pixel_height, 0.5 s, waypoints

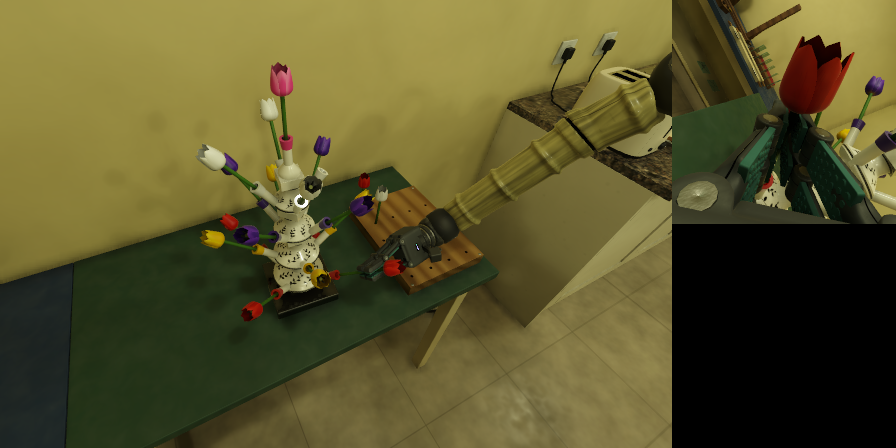R 90 579 415, -80 0 -60, -40 -74 54, 6. Base. Camera 706, 2 72 69, 100 -3 0

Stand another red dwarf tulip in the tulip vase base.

R357271106500501500494 B500500500
